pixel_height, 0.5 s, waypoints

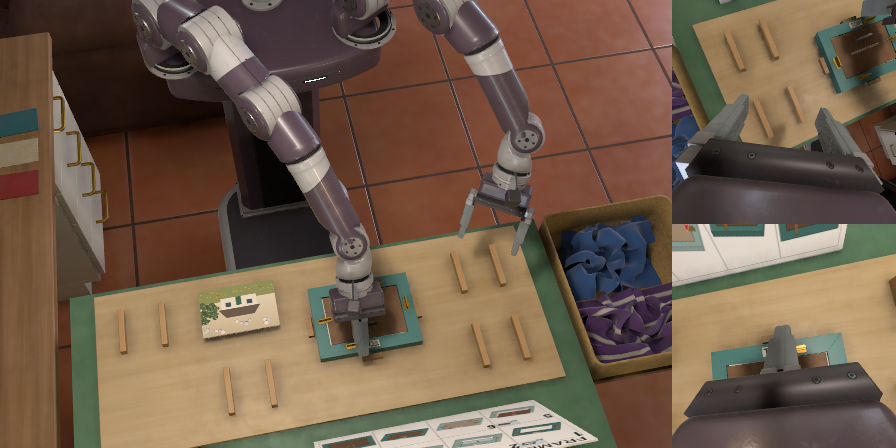R 41 1456 584, 11 79 -60, -98 -1 -19, 0. L 286 1380 776, -21 83 -51, -93 -2 36, 94. Base. Camera 1509, -1 86 51, 100 1 0

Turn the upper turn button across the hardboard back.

R355335051499500499500 L488237129500500500500 B500500500
